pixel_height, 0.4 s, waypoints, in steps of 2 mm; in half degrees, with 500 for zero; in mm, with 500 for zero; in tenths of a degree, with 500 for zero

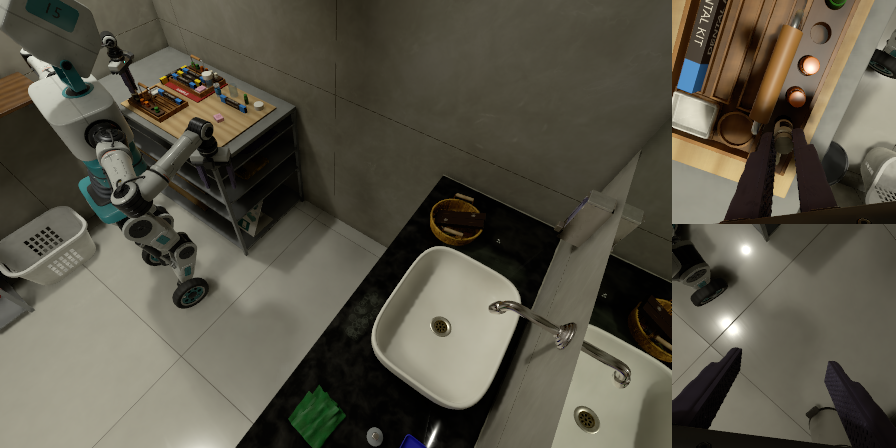R -423 974 906, 0 100 0, 100 0 2, 87. L -1058 1068 1670, 0 100 0, -11 0 -99, 18. Base. Camera 2007, 1 80 60, 100 -1 0

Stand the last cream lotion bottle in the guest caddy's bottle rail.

R220183517500500500500 L134092459500501500498 B500500500
